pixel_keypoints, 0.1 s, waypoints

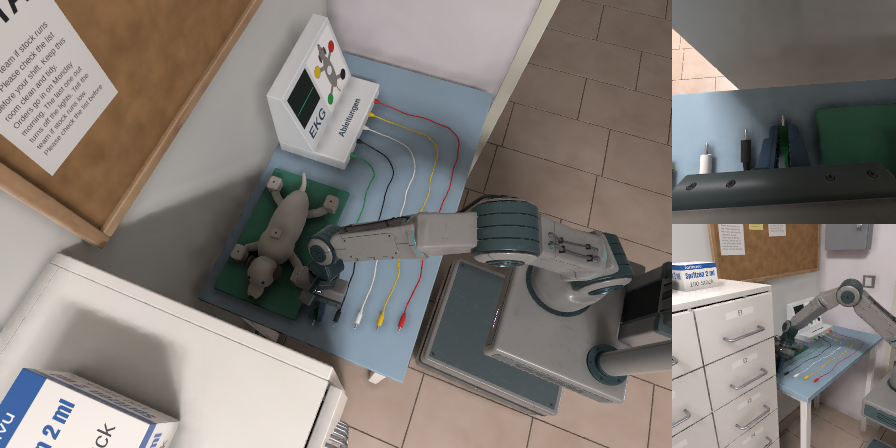R -48 216 1004, -15 77 62, -93 -31 17, 11. Base. Camera 1022, -3 -39 -92

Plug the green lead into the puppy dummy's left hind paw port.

R489566474485615487478611483 B501500500
